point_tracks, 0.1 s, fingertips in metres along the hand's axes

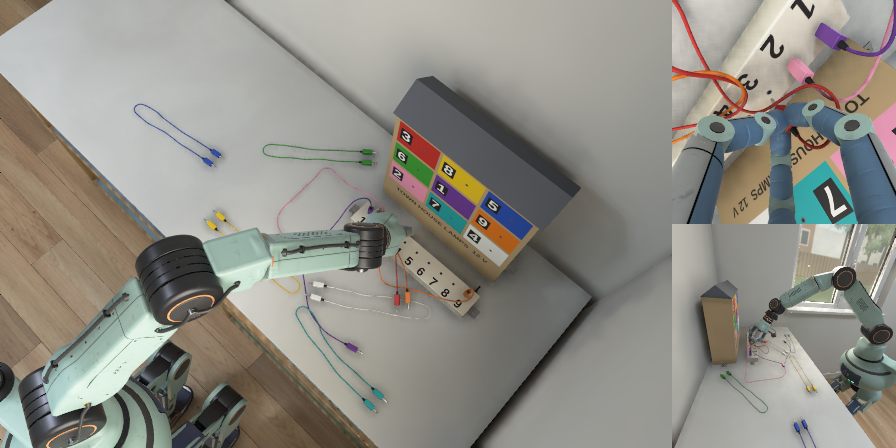R 124 10 1308, 30 -11 95, 44 -87 -24, 2, tips 0 -5 143, 10 3 145, -11 3 145. Base. Camera 1284, 1 -38 -92
0: (378.9, 234.7, 1.194)
1: (389.5, 231.7, 1.310)
2: (394.1, 223.1, 1.305)
3 thumb: (0.000, -0.005, 0.143)
4 index: (0.010, 0.003, 0.145)
5 middle: (-0.011, 0.003, 0.145)
base: (0.000, 0.000, 0.000)

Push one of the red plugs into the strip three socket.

0: (378.7, 235.3, 1.195)
1: (388.8, 232.5, 1.312)
2: (393.8, 223.2, 1.306)
3 thumb: (0.000, 0.005, 0.137)
4 index: (-0.011, -0.007, 0.131)
5 middle: (0.010, -0.005, 0.132)
